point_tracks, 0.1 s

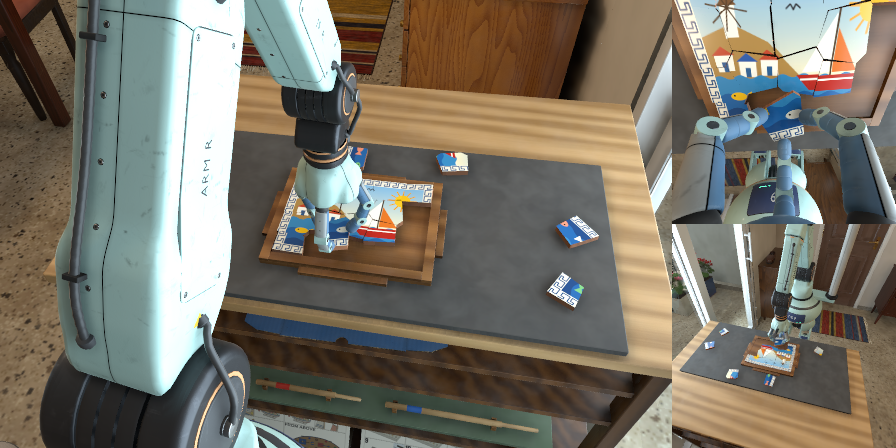R -5 8 855, 6 66 74, 72 49 -49, 40, tips 0 -30 146, 24 14 146, -23 14 146. Base. Camera 718, -5 -66 -75
0: (326.5, 170.3, 0.765)
1: (318.0, 218.5, 0.869)
2: (346.4, 238.2, 0.840)
3: (0.000, -0.030, 0.146)
4: (0.024, 0.014, 0.146)
5: (-0.023, 0.014, 0.146)
base: (0.000, 0.000, 0.000)

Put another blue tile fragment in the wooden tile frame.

0: (312.3, 171.9, 0.770)
1: (310.8, 220.1, 0.873)
2: (326.8, 238.1, 0.847)
3: (0.000, -0.022, 0.144)
4: (0.015, 0.009, 0.143)
5: (-0.015, 0.008, 0.142)
